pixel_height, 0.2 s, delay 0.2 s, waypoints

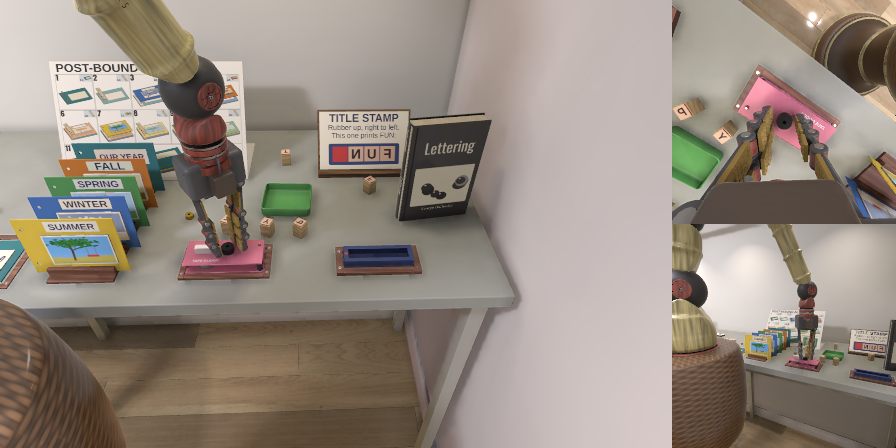R -181 512 532, 0 100 1, -77 1 -64, 29. Base. Camera 567, 1 66 75, 100 -2 0

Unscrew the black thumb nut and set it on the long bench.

R226240055500482500486
